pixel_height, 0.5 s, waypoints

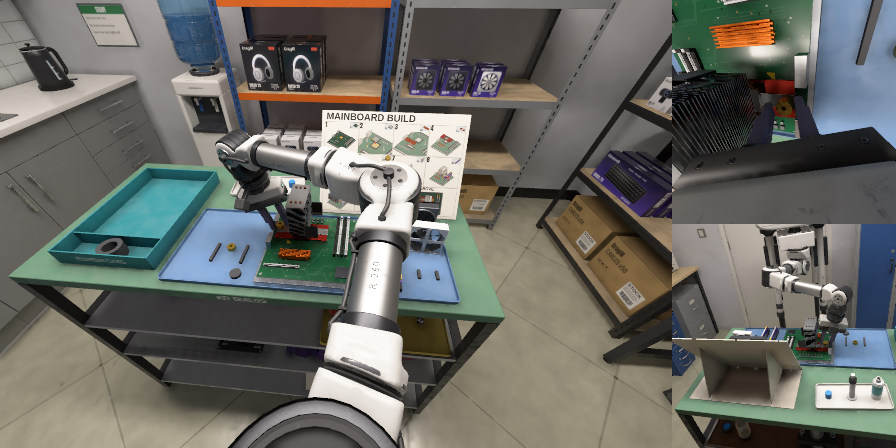R -153 481 524, 29 96 -3, -96 28 -8, 29. Base. Head -11 43. Camera 540, 0 68 73, 100 0 0

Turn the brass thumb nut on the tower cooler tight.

R279222059523578497488 B500500500
